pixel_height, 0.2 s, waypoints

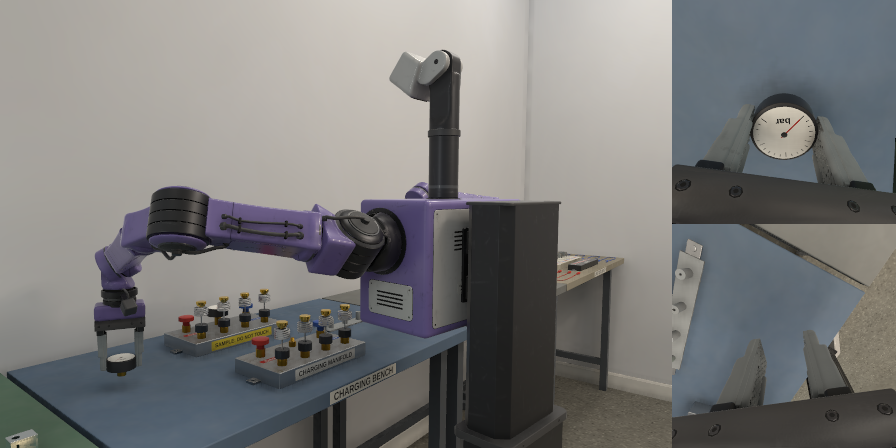R 256 224 1502, 0 100 0, 100 0 -9, 38. L -445 351 1014, 0 100 0, -92 0 -40, 57. Base. Camera 405, 0 6 100, 100 0 0

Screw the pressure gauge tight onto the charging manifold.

R419265181 L149342085500497500494 B500500500
